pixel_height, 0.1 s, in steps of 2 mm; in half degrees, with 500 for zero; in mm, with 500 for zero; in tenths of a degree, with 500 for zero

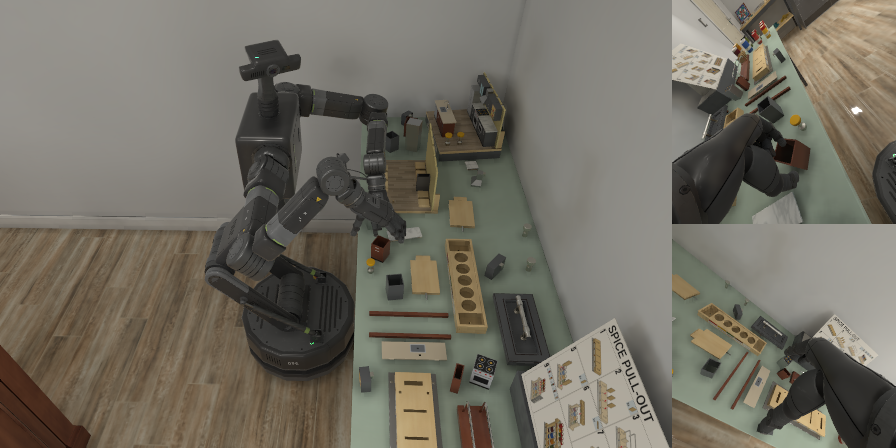R 73 903 902, 0 100 0, 100 0 -5, 96, tips 15 -12 123, 21 106 124, 4 106 125, -13 107 122, -28 104 102. L 90 1211 1234, 0 100 1, -10 -1 100, 27, tips 15 -17 124, 15 -76 125, 6 -43 74, -10 -40 66, -21 -40 59. Base. Camera 2124, -2 69 72, 100 3 0

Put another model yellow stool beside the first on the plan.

R376231611500500500500 L371241453499511499499t500500500i500500500m500499500r500500500l500501501
